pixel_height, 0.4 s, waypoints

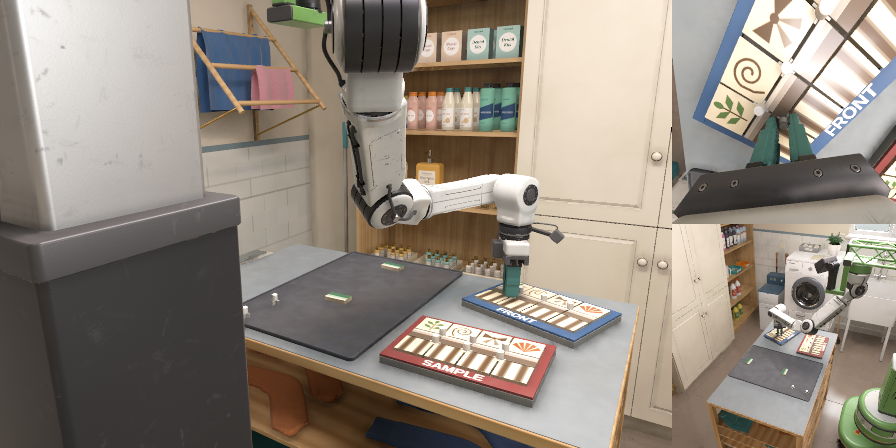R 390 428 1070, 0 100 0, -14 0 -99, 18. Base. Camera 472, 0 24 97, 100 2 0

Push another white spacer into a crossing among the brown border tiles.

R495281062500497500507 B500500500
